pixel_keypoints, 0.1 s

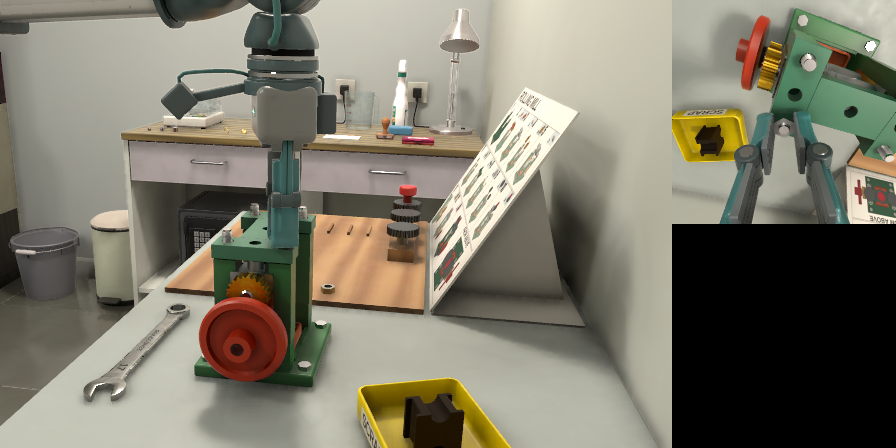R -51 3 603, -3 96 28, -21 -28 94, 16. Base. Camera 336, 3 -96 -28

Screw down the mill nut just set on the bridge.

R446314500446516487447493512 B500500500
